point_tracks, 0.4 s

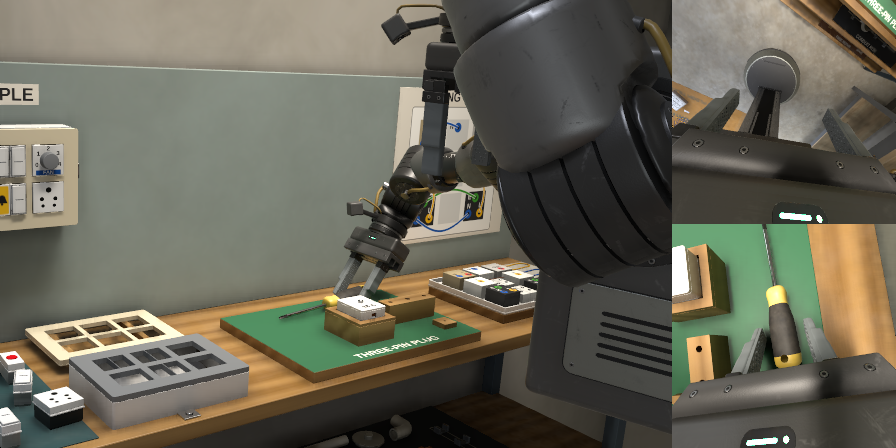R 28 127 1478, -49 85 -19, -66 -22 72, 50. L 133 -71 890, -7 97 22, 56 -14 81, 110. Camera 1344, 7 -97 -22
0: (382.1, 236.7, 1.501)
1: (363.8, 299.2, 1.453)
2: (337.3, 288.3, 1.503)
10: (469.1, 44.6, 0.864)
11: (482.4, 153.1, 0.943)
12: (429.3, 162.5, 0.838)

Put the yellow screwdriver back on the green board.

0: (390.6, 196.4, 1.494)
1: (372.5, 257.8, 1.446)
2: (345.6, 248.3, 1.496)
10: (469.0, 44.6, 0.864)
11: (482.2, 153.1, 0.943)
12: (429.2, 162.6, 0.837)
